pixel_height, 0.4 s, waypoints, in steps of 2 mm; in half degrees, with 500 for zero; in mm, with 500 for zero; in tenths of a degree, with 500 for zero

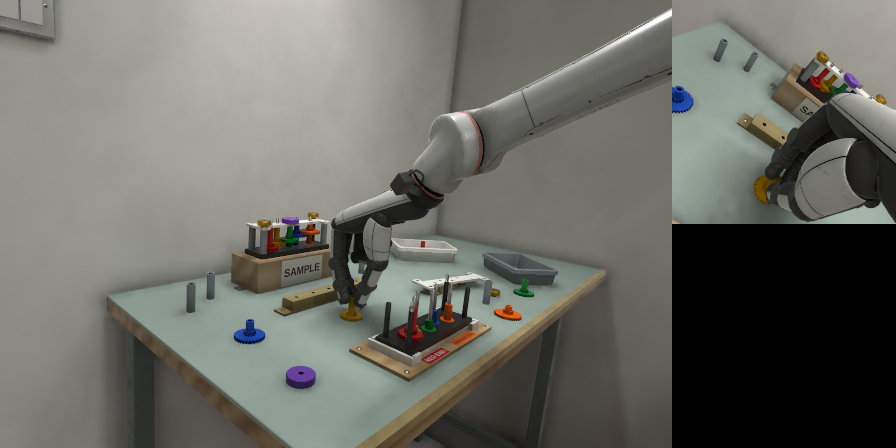R 47 221 641, -5 100 5, -73 -7 68, 1, tips 21 55 178, 34 77 179, 9 78 179, -14 57 94, -31 55 84. Base. Camera 1065, 1 17 99, 100 -7 0

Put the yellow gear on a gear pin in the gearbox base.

R355282431500500500499t500506498i500498500m500497498r500500494l501501496 B500500500
